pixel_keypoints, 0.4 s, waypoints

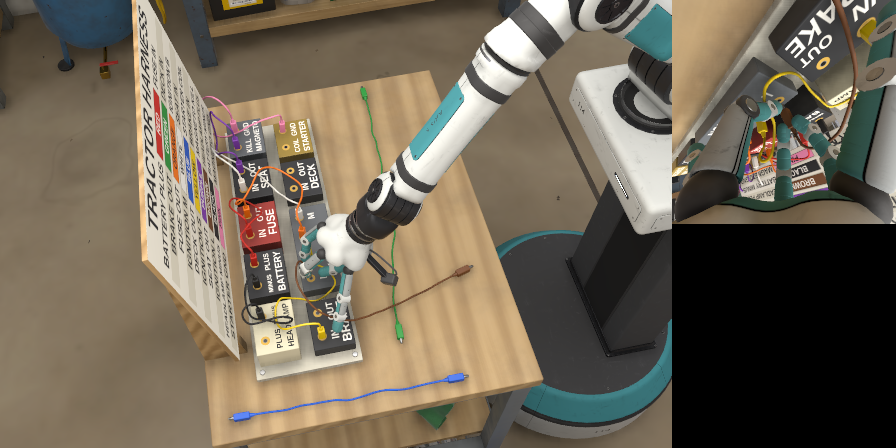R -37 80 1260, -51 48 72, -86 -28 -43, 20, tips 0 -18 147, 113 -37 129, 11 14 147, -11 14 147, -113 -37 129. Base. Camera 1171, -5 -55 -84

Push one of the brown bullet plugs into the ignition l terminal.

R512521506486570505469563507t500500500i500500500m477497490r522496489l500500500
